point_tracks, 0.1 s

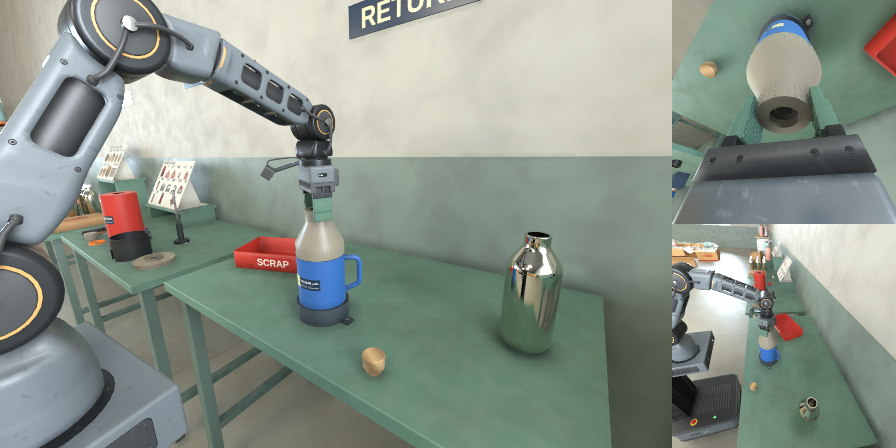R -41 -26 675, 4 96 26, -36 -23 90, 57. Camera 399, -4 -96 -26
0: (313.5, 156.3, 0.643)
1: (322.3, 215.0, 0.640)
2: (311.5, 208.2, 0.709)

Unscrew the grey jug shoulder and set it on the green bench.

0: (314.2, 156.3, 0.644)
1: (328.3, 213.3, 0.653)
2: (306.5, 209.6, 0.697)
